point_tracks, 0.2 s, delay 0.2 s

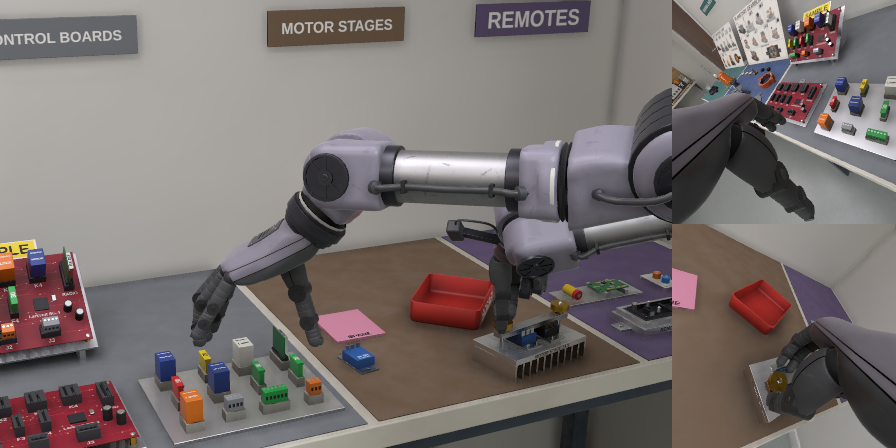R 230 126 1344, -3 95 31, 22 -30 93, 36, tips 15 21 124, 23 72 125, 5 72 125, -11 40 66, -27 38 59. L -81 116 1060, -2 95 32, 99 7 -15, 96, tips 15 12 123, 26 -105 124, 5 -106 125, -16 -106 122, -40 -102 103. Base. Camera 1483, 2 -95 -32
0: (509.2, 231.9, 1.307)
1: (500.8, 322.7, 1.318)
2: (503.4, 306.9, 1.370)
3: (0.015, 0.021, 0.124)
4: (0.023, 0.072, 0.125)
5: (0.005, 0.072, 0.125)
6: (-0.011, 0.040, 0.066)
7: (-0.027, 0.038, 0.059)
10: (259.7, 225.2, 1.022)
11: (312.9, 334.8, 1.051)
12: (208.7, 325.4, 1.069)
13: (0.015, 0.012, 0.123)
14: (0.026, -0.105, 0.124)
15: (0.005, -0.106, 0.125)
16: (-0.016, -0.106, 0.122)
17: (-0.040, -0.102, 0.103)
base: (0.000, 0.000, 0.000)

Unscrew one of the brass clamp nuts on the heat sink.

0: (508.0, 231.2, 1.307)
1: (485.3, 316.9, 1.334)
2: (517.9, 310.7, 1.356)
3: (0.015, 0.023, 0.124)
4: (0.023, 0.070, 0.125)
5: (0.005, 0.071, 0.125)
6: (-0.012, 0.041, 0.066)
10: (259.7, 225.0, 1.023)
11: (312.9, 334.6, 1.052)
12: (208.8, 325.3, 1.070)
